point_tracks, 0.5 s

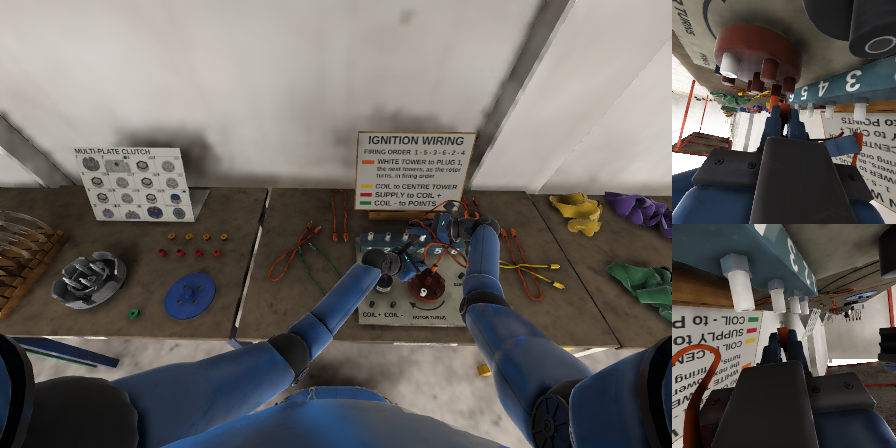R 265 14 897, -82 -1 57, -40 72 -56, 13. L 274 132 833, 75 13 64, -36 -73 58, 13. Base. Head 0 52. Camera 850, 0 -61 -79
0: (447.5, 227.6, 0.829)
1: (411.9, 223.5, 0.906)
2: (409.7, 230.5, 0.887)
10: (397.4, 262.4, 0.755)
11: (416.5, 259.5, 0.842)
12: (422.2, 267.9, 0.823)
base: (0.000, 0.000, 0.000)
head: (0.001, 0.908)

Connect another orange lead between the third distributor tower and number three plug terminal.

0: (446.8, 229.4, 0.833)
1: (411.0, 226.5, 0.908)
2: (409.7, 230.8, 0.896)
10: (397.1, 262.8, 0.759)
11: (417.3, 261.3, 0.842)
12: (420.7, 266.5, 0.831)
